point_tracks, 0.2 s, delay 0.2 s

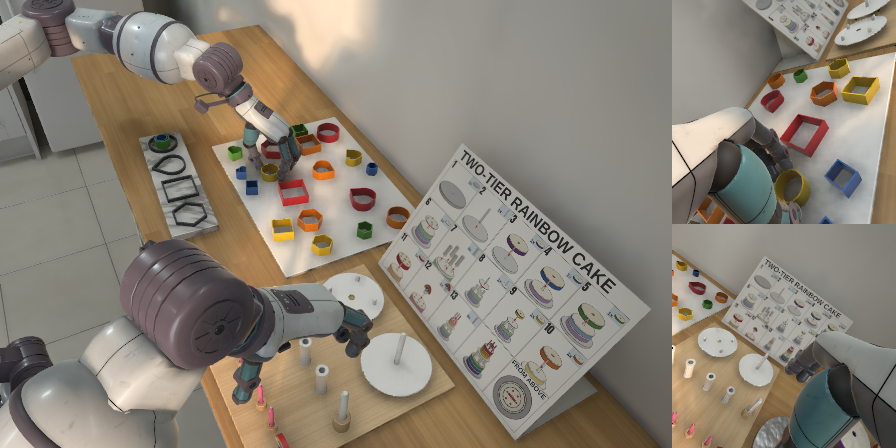R -47 167 659, -6 71 70, 84 -35 42, 119, tips 21 -14 152, 30 130 154, 6 130 155. L -153 -137 1290, -3 72 70, -97 -20 17, 36, tips 21 -29 153, 33 -87 155, 9 -84 154. Base. Camera 1711, 6 -71 -70
0: (296.7, 301.0, 0.575)
1: (243.6, 389.1, 0.630)
2: (343.9, 336.8, 0.688)
3: (0.021, -0.014, 0.152)
4: (0.030, 0.130, 0.154)
5: (0.006, 0.130, 0.155)
10: (267.2, 121.7, 1.206)
11: (258.8, 162.6, 1.294)
12: (281.3, 167.0, 1.285)
13: (0.021, -0.029, 0.153)
14: (0.033, -0.087, 0.155)
15: (0.009, -0.084, 0.154)
base: (0.000, 0.000, 0.000)

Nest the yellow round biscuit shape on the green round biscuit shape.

0: (296.6, 301.1, 0.575)
1: (243.5, 389.2, 0.630)
2: (343.9, 336.8, 0.688)
10: (263.8, 107.2, 1.183)
11: (259.1, 150.5, 1.270)
12: (274.6, 153.6, 1.263)
13: (0.022, -0.038, 0.151)
14: (0.033, -0.079, 0.153)
15: (0.009, -0.079, 0.152)
